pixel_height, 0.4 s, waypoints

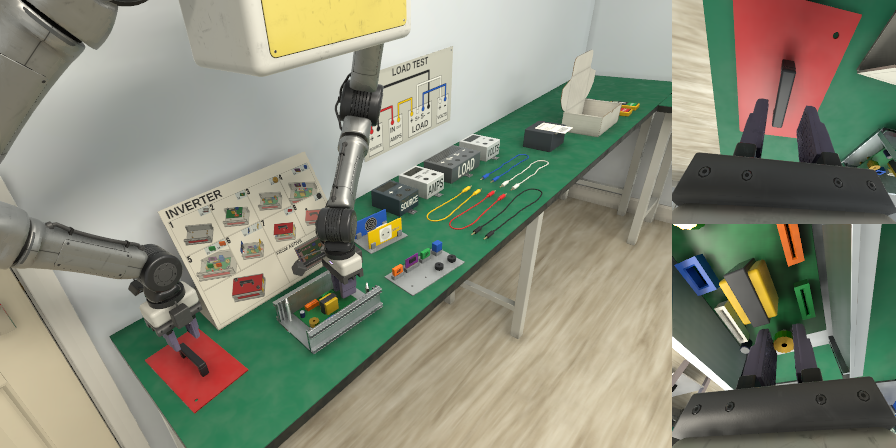R -44 649 786, 0 100 0, -54 0 84, 21. L -375 613 628, 1 100 -1, 68 0 73, 34. Base. Camera 694, -5 52 86, 100 10 0

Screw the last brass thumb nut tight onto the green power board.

R344288039500562500494 L182335082
